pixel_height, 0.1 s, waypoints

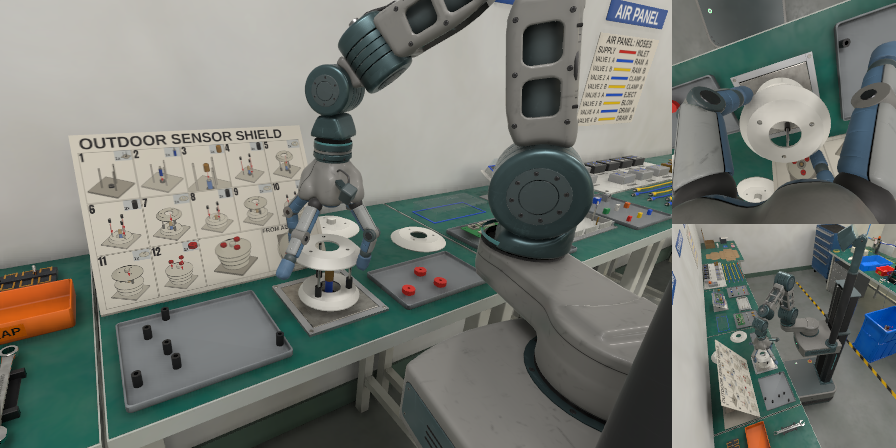R 2 308 604, 0 100 0, -86 0 52, 116, tips 0 -65 157, 124 0 138, 0 70 157, -124 0 138. Base. Camera 411, 2 40 92, 100 -5 0

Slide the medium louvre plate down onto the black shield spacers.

R328248103500500500484t500507500i497500502m500488500r502500502 B500500499
